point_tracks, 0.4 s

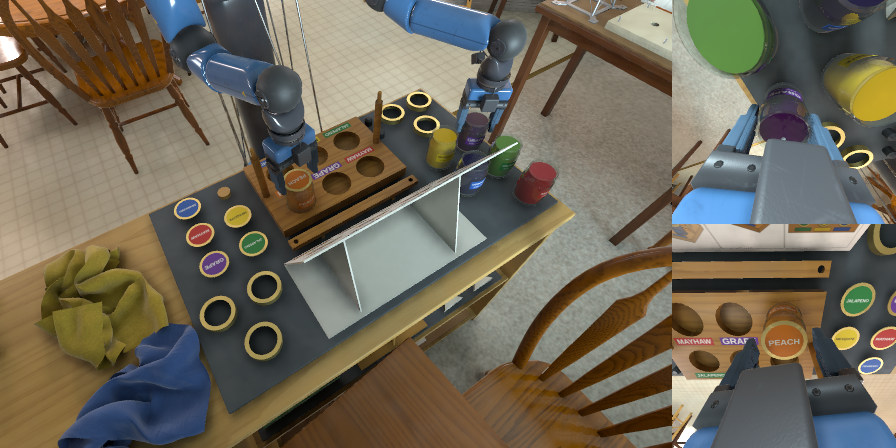R -86 -103 781, 4 54 84, -74 58 -34, 78. L 355 -253 918, 3 55 84, -100 -2 6, 69. Base. Camera 723, -4 -54 -84
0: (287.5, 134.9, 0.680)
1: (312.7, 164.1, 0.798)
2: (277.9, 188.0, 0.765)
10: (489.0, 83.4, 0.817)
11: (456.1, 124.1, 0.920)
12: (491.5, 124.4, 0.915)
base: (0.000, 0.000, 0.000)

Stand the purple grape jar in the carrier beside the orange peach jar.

0: (275.6, 133.6, 0.659)
1: (303.4, 164.1, 0.776)
2: (267.0, 188.6, 0.743)
10: (484.2, 73.5, 0.804)
11: (453.3, 115.9, 0.906)
12: (485.2, 116.1, 0.902)
